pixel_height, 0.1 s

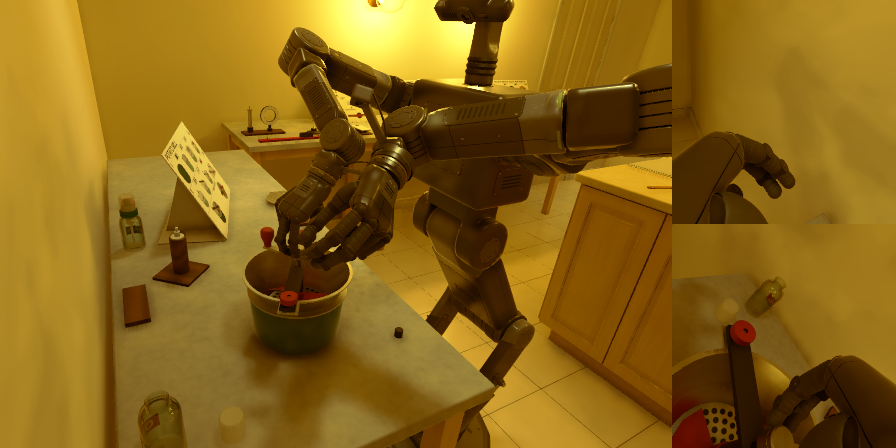R -52 389 707, -9 99 7, -66 -1 -75, 21, tips 15 27 124, 24 61 125, 6 65 126, -10 43 56, -22 42 51. L -18 252 468, -75 64 -16, -21 0 98, 44, tips 15 -17 124, 23 -77 126, 6 -76 125, -10 -40 66, -22 -40 60. Base. Camera 584, 2 43 90, 100 -5 0

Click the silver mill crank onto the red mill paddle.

R298247195500500500505t500496500i500505500m500504500r499499501l501499501 L311243332t500500500i500500500m500500500r500500500l500500500 B500500500
